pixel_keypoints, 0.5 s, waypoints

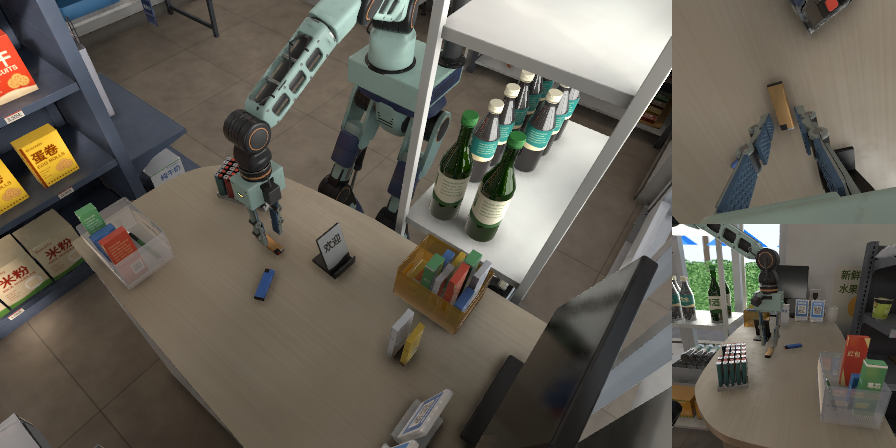R -154 16 1035, 3 67 75, 68 -56 47, 34. Base. Camera 866, 0 -63 -77

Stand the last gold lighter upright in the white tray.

R453498477433535496450515495 B500500500
